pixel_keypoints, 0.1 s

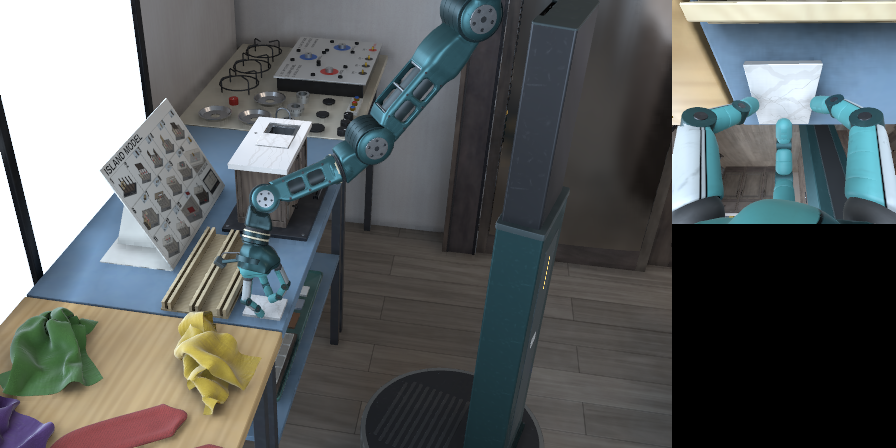R -143 175 1745, 25 84 48, 64 -52 57, 41, tips 0 -42 152, 38 22 152, 1 -1 139. Base. Camera 1120, 1 -84 -54

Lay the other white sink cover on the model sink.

R421542500430616502444598497t500528491i466480486m500500500 B500500500
